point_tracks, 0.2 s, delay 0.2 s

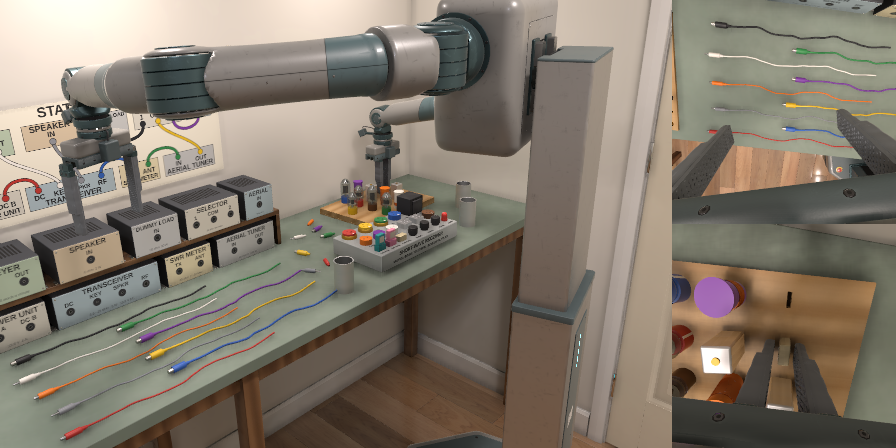R 167 -124 2196, 4 93 37, 71 -28 64, 24. L -452 -15 1241, 3 93 37, 51 -34 79, 128. Base. Camera 1577, -3 -93 -37
0: (381.9, 155.1, 2.152)
1: (378.0, 189.5, 2.182)
2: (386.3, 186.4, 2.210)
10: (98.6, 157.7, 1.197)
11: (137.4, 204.1, 1.300)
12: (78.2, 228.4, 1.183)
base: (0.000, 0.000, 0.000)

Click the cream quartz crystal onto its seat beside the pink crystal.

0: (382.1, 155.8, 2.152)
1: (378.2, 190.2, 2.182)
2: (386.4, 187.1, 2.211)
10: (98.8, 157.6, 1.196)
11: (137.5, 204.0, 1.299)
12: (78.3, 228.3, 1.182)
